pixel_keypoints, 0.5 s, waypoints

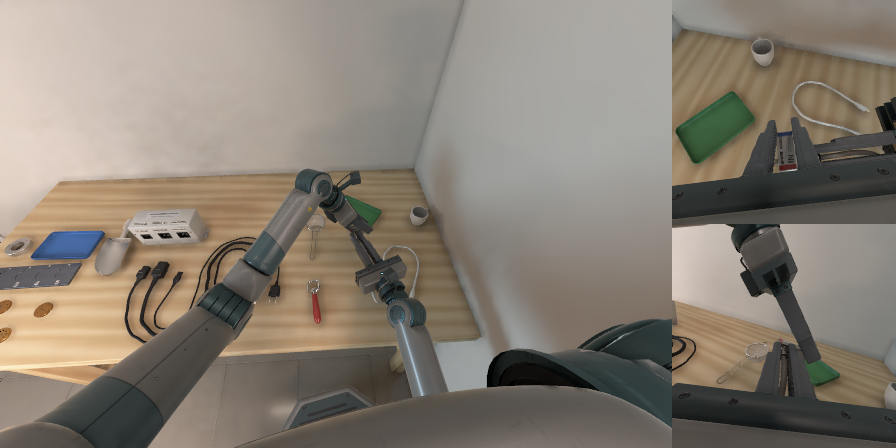R 63 41 755, -39 -66 64, 92 -32 23, 11. L 93 6 790, 56 38 73, 40 65 -65, 24. Camera 747, 0 -63 -77

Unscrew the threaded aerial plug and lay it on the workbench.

R539567497517524510520517486 L508477500530505510527498490
